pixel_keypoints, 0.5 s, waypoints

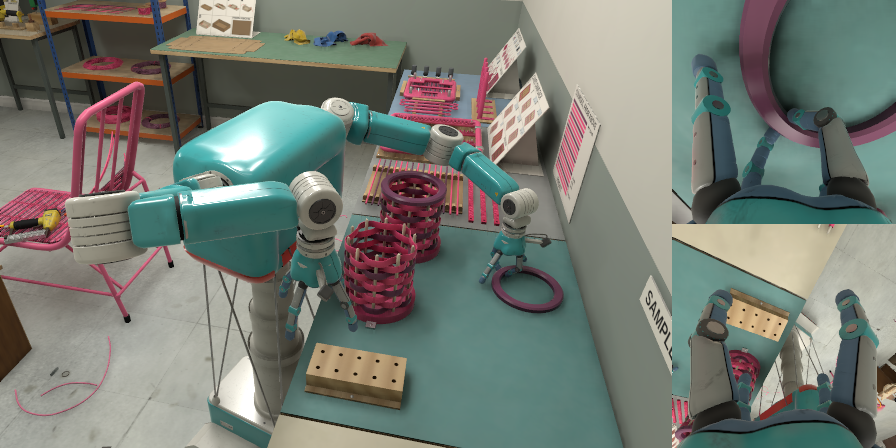R -33 144 879, -1 84 54, -83 -31 47, 126, tips 0 -73 123, 73 0 123, 0 73 123, -73 0 123. L 460 128 1410, -1 84 55, 57 45 -69, 15, tips 0 14 122, 86 0 117, 0 -14 123, -87 0 116. Base. Camera 880, 2 -84 -54

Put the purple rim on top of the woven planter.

R479539500i500500500m500500500r500500500 L676482471670542475664536470t500473479i500500500m500537467r504500503
